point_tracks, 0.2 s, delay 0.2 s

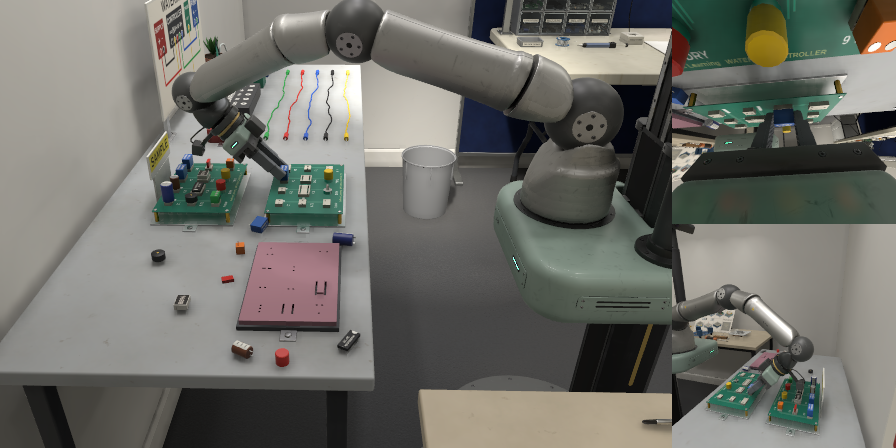R -114 -111 1201, 71 62 34, 3 -50 87, 28. Base. Camera 559, 0 -87 -50
0: (233.2, 128.2, 1.161)
1: (277.2, 173.2, 1.180)
2: (279.8, 163.3, 1.222)
base: (0.000, 0.000, 0.000)

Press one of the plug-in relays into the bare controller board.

0: (233.2, 127.7, 1.160)
1: (276.9, 173.8, 1.176)
2: (280.0, 161.9, 1.226)
